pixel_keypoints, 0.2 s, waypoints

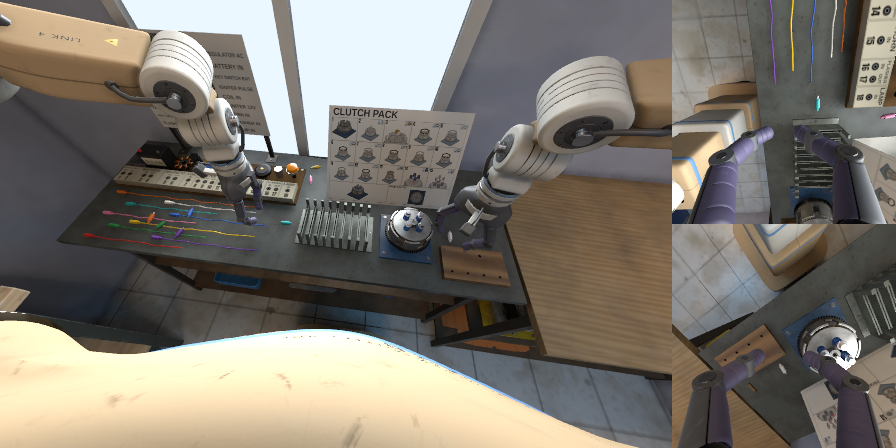R 269 29 508, 0 54 84, -72 -59 37, 44, tips 0 -31 146, 0 30 147. L -196 -29 544, 0 54 84, 14 -84 53, 23, tips 0 20 146, 0 -20 147. Base. Head 8 57. Camera 1435, 0 -54 -84

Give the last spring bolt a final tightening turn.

done
